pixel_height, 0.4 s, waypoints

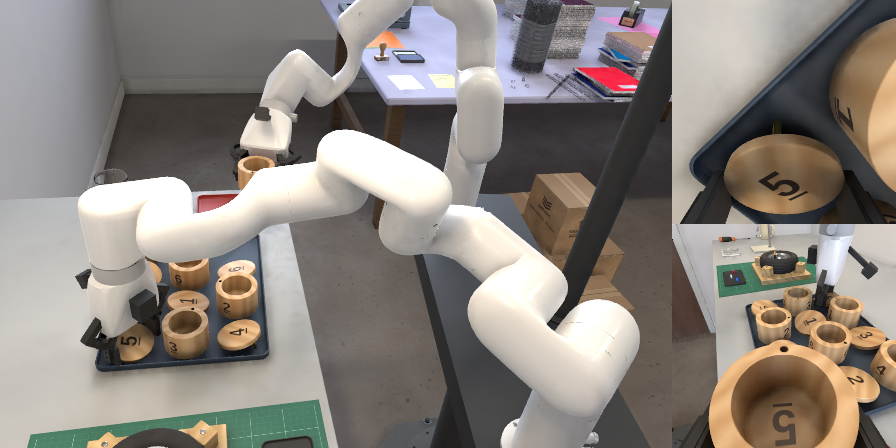R -121 588 998, -12 39 -91, -99 0 13, 74. L -285 702 630, 0 100 -1, 55 1 84, 74. Camera 734, 4 58 82, 100 -7 0

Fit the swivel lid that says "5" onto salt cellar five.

R257172146500500500490 L130329052500500500490
